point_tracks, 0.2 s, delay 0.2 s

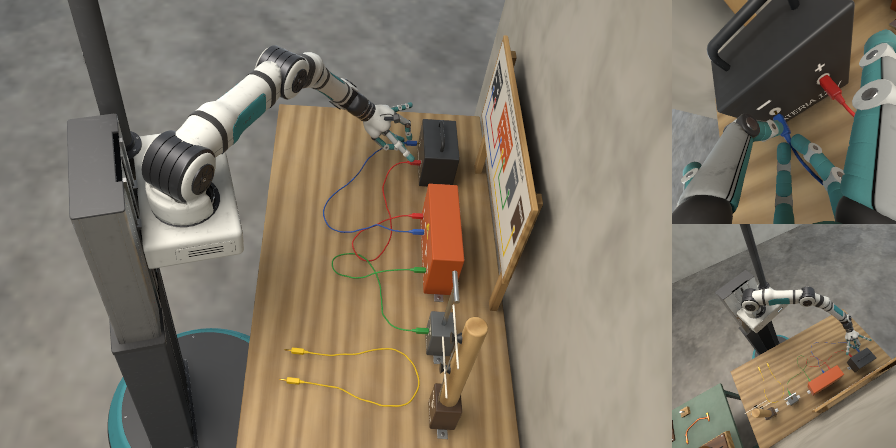R 203 -252 2145, 73 44 52, -68 43 59, 17, tips 0 -15 145, 112 -36 130, 10 14 145, -10 14 146, -111 -36 131. Base. Camera 1600, 5 -61 -79
0: (374.9, 117.5, 2.082)
1: (407.9, 135.2, 2.134)
2: (398.7, 141.4, 2.156)
3: (0.000, -0.015, 0.145)
4: (0.112, -0.036, 0.130)
5: (0.010, 0.014, 0.145)
6: (-0.010, 0.014, 0.146)
7: (-0.111, -0.036, 0.131)
base: (0.000, 0.000, 0.000)

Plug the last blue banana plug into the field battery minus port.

0: (375.0, 117.5, 2.082)
1: (407.0, 135.8, 2.136)
2: (399.7, 140.8, 2.153)
3: (0.000, -0.012, 0.146)
4: (0.113, -0.037, 0.129)
5: (0.007, 0.011, 0.147)
6: (-0.008, 0.010, 0.147)
7: (-0.113, -0.037, 0.129)
